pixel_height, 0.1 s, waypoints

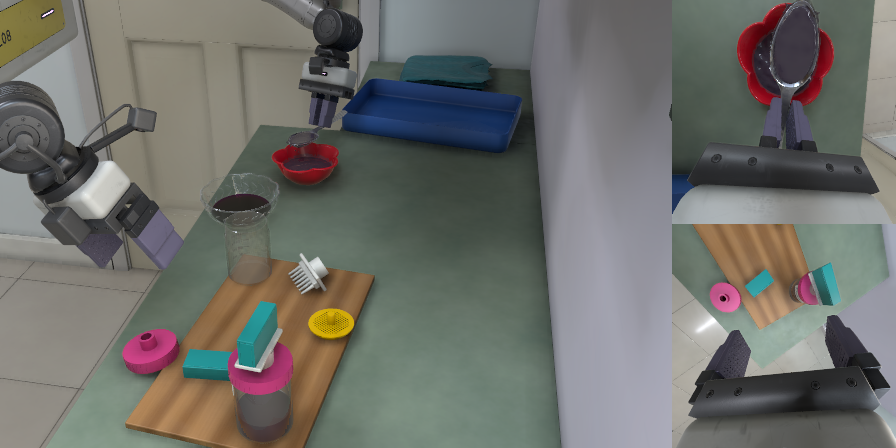R -219 443 671, 46 88 13, 79 -33 -52, 94. L -34 594 1346, -20 90 -40, -89 0 46, 10. Base. Camera 690, 0 53 85, 100 1 0

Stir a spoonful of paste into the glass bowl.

R134247247 L316109124500516500490 B500500500
